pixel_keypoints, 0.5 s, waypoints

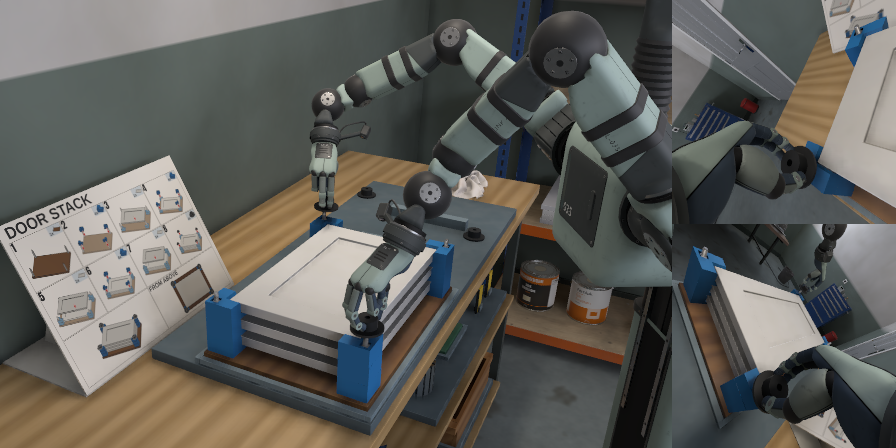R -19 -52 1439, -4 91 41, -8 41 -91, 26, tips 13 20 104, 20 57 105, 6 58 105, -8 36 47. L 47 139 1018, -3 92 40, 75 -25 61, 24, tips 13 -20 104, 20 -57 105, 5 -57 105, -8 -36 47. Base. Camera 716, 3 -91 -41

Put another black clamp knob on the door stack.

R491385501490463496488471506t501512497i500494499m500494498r500500500 L534539495537642491523653500t501485496i499508498m500508498r500501501 B500500500
